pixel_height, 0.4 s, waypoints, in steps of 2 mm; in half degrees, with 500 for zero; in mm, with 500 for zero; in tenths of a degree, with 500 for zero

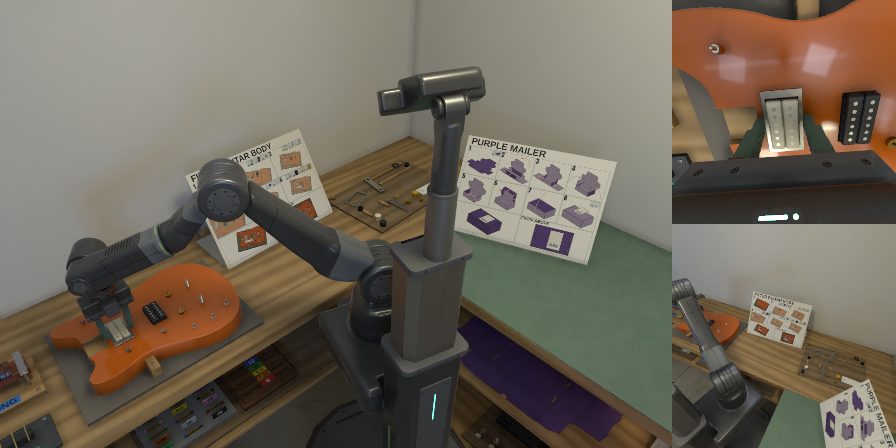R -579 942 888, 0 100 0, 77 0 64, 50. Base. Camera 1869, -2 59 81, 100 4 0

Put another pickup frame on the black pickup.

R115325468500500500514 B500500500
